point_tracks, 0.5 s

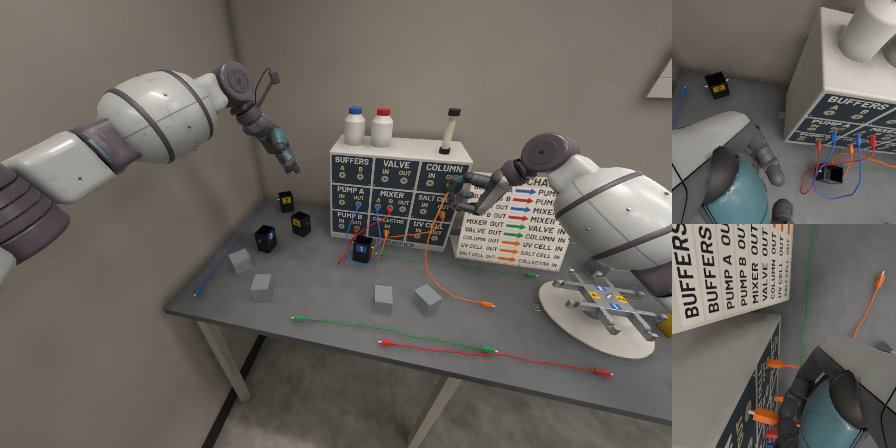R 328 -93 734, -72 -18 67, 15 90 41, 0, tips 24 46 134, 28 63 136, 9 56 79. L -105 -143 682, 56 83 2, 4 0 -100, 7, tips 24 -39 133, 26 -78 135, 9 -54 93. Base. Camera 1413, 0 -82 -58
0: (491.4, 196.1, 0.653)
1: (445.4, 188.5, 0.730)
2: (445.2, 194.8, 0.738)
3: (0.024, 0.046, 0.134)
4: (0.028, 0.063, 0.136)
5: (0.009, 0.056, 0.079)
10: (272.3, 135.1, 0.679)
11: (296.4, 170.2, 0.668)
12: (297.6, 172.2, 0.695)
13: (0.024, -0.039, 0.133)
14: (0.026, -0.078, 0.135)
15: (0.009, -0.054, 0.093)
base: (0.000, 0.000, 0.000)

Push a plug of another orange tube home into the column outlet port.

0: (495.3, 196.1, 0.653)
1: (448.8, 188.4, 0.729)
2: (448.6, 194.8, 0.737)
3: (0.028, 0.071, 0.118)
4: (0.033, 0.040, 0.117)
10: (272.5, 135.1, 0.680)
11: (296.6, 170.2, 0.669)
12: (297.7, 172.3, 0.696)
15: (0.009, -0.054, 0.092)
